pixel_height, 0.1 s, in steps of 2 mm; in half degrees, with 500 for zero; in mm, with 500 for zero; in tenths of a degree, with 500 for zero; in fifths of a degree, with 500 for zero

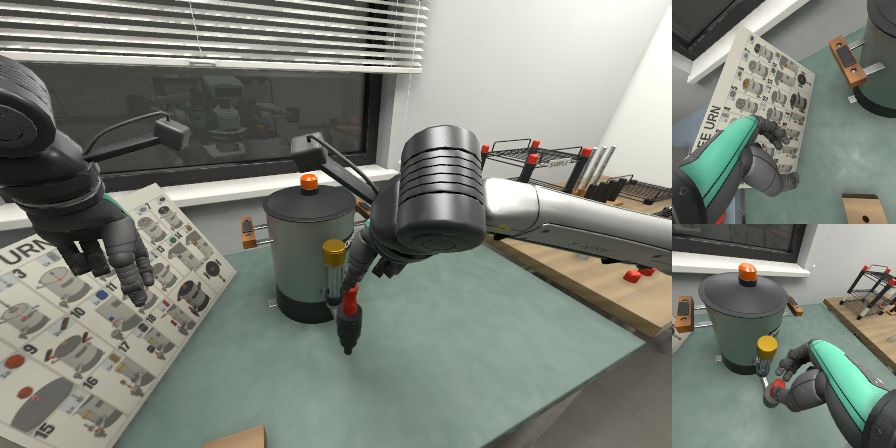R 23 234 270, -36 93 11, 38 3 92, 14, tips 15 33 125, 23 62 125, 6 61 125, -10 40 66, -21 39 60. L -259 223 238, 18 96 -22, 60 -28 -75, 44, tips 15 -18 125, 23 -77 126, 6 -76 126, -10 -40 66, -22 -39 60. Base. Head 0 12. Camera 1193, 0 48 88, 100 0 0

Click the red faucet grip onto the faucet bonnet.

R351276479494500481491t500504500i500495500m500495500r500500500l500500500 L138286485500500500499t500500500i500500500m500500500r500500500l500500499 B500500500
